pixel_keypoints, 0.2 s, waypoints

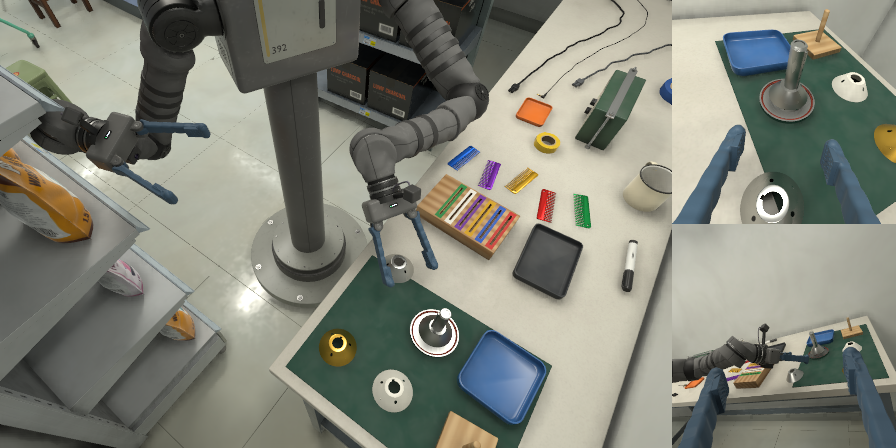R -264 -108 704, 96 28 -11, -30 89 -34, 124. L 150 95 816, 31 94 10, -92 33 -21, 84. Camera 797, 0 -56 -83

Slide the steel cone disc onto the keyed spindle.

R290381500 L555499524557587535584572524
